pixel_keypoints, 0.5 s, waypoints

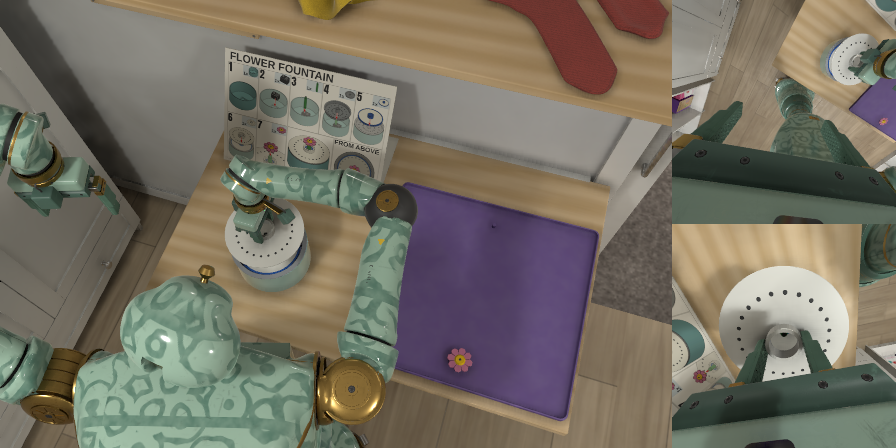R -159 7 1387, 6 45 89, -33 85 -41, 47. L -430 -28 1064, 7 45 89, 100 -2 -7, 110. Base. Camera 2279, -6 -45 -89

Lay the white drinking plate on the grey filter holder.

R421478526434499523425532526 L210418500 B500500500
